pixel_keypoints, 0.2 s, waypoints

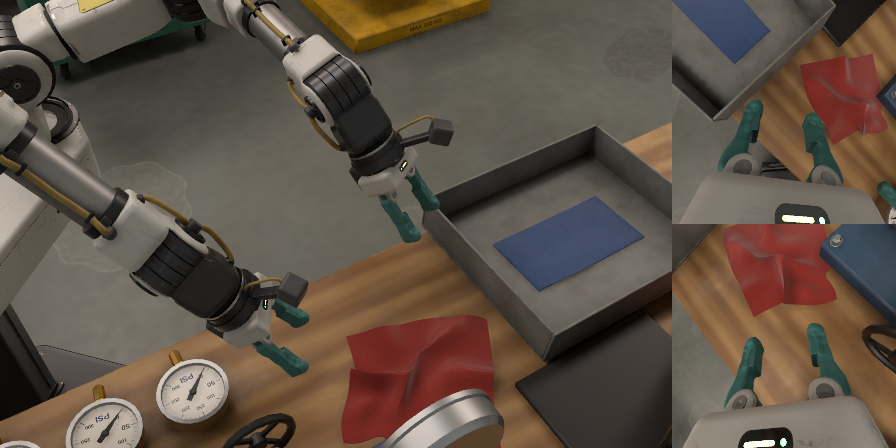R -47 134 796, 62 53 59, 1 74 -68, 50. L 105 -10 881, 53 74 40, -46 66 -59, 45. Camera 757, 0 -68 -73

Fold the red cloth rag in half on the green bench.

R384599500459633502457715498 L535395491562539488592490486
